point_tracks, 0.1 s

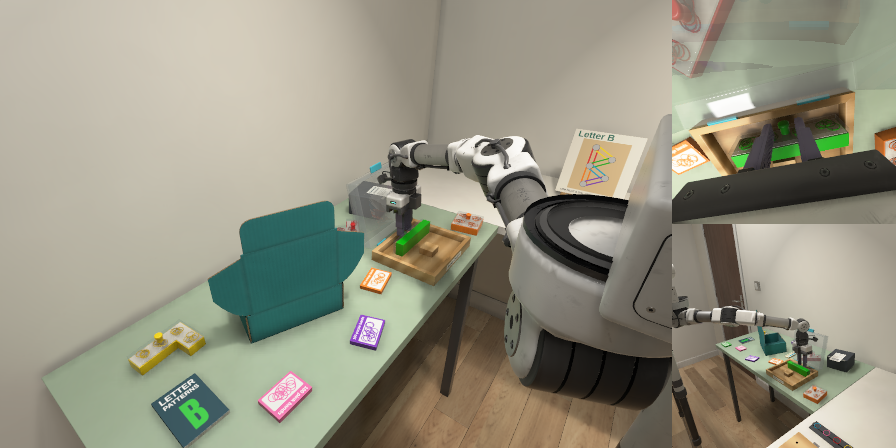R 195 14 1068, 9 88 47, 63 -41 66, 30. Base. Camera 599, -2 -87 -50
0: (403.1, 189.4, 1.012)
1: (398.7, 231.7, 1.052)
2: (407.6, 224.4, 1.084)
base: (0.000, 0.000, 0.000)

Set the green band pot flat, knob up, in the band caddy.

0: (402.9, 192.6, 1.017)
1: (398.5, 234.6, 1.056)
2: (407.4, 227.2, 1.089)
